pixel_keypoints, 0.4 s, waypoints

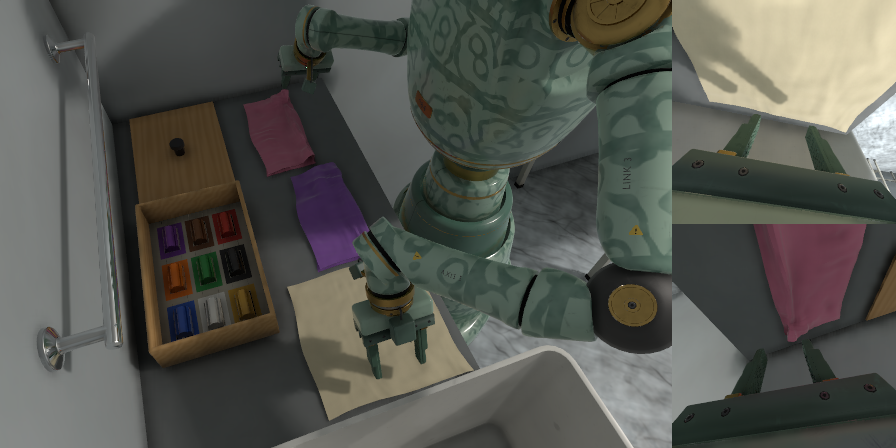R -92 -337 1113, -27 21 94, -94 18 -30, 50. L 98 216 741, 15 86 48, 95 -27 18, 64. Base. Camera 782, -1 -59 -81

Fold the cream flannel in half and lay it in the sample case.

R461297438461358431432359421 L554614501 B499500500
